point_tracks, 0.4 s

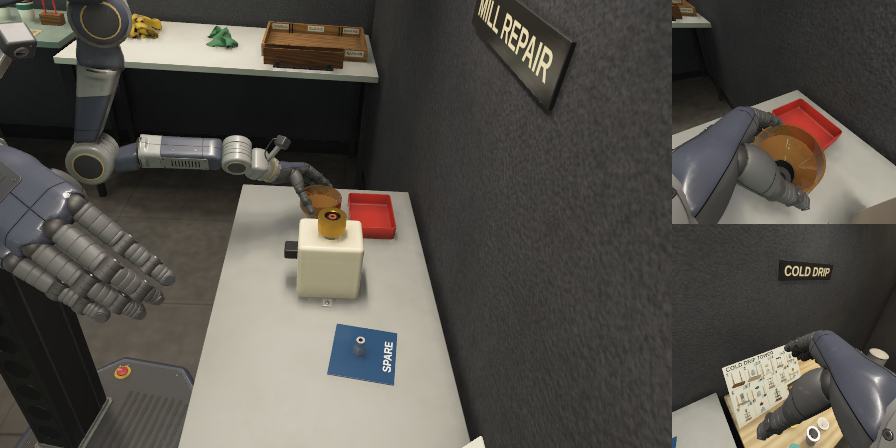R -179 30 436, 54 56 63, 60 27 -76, 96, tips 15 -12 123, 21 106 124, 4 106 125, -13 107 122, -28 104 102. L -43 -65 1218, 61 75 25, -35 54 -76, 96, tips 15 7 124, 21 -107 123, 4 -106 125, -13 -103 122, -27 -98 105. Base. Camera 800, 7 -80 -60
0: (4.6, 172.0, 0.361)
1: (117.7, 237.4, 0.480)
2: (155.3, 279.3, 0.392)
3: (0.015, -0.012, 0.123)
4: (0.021, 0.106, 0.124)
5: (0.004, 0.106, 0.125)
6: (-0.013, 0.107, 0.122)
7: (-0.028, 0.104, 0.102)
10: (287.0, 159.2, 1.188)
11: (308.4, 209.1, 1.174)
12: (326.1, 185.8, 1.262)
13: (0.015, 0.007, 0.124)
14: (0.021, -0.107, 0.123)
15: (0.004, -0.106, 0.125)
16: (-0.013, -0.103, 0.122)
17: (-0.027, -0.098, 0.105)
base: (0.000, 0.000, 0.000)

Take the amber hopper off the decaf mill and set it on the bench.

0: (4.3, 172.2, 0.361)
1: (117.5, 237.6, 0.480)
2: (155.1, 279.5, 0.392)
10: (287.0, 161.9, 1.193)
11: (309.4, 210.3, 1.184)
12: (325.1, 189.3, 1.263)
13: (0.015, -0.053, 0.119)
14: (0.020, -0.070, 0.128)
15: (0.005, -0.081, 0.125)
16: (-0.011, -0.092, 0.124)
